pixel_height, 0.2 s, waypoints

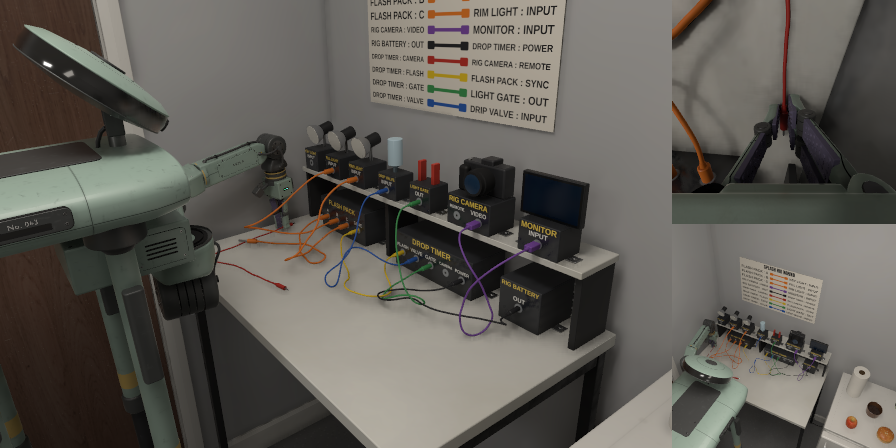R -196 609 1547, 6 100 5, -66 0 75, 10. Base. Camera 630, -2 37 93, 100 6 0

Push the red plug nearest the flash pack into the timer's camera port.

R281217037500500500490 B500500500
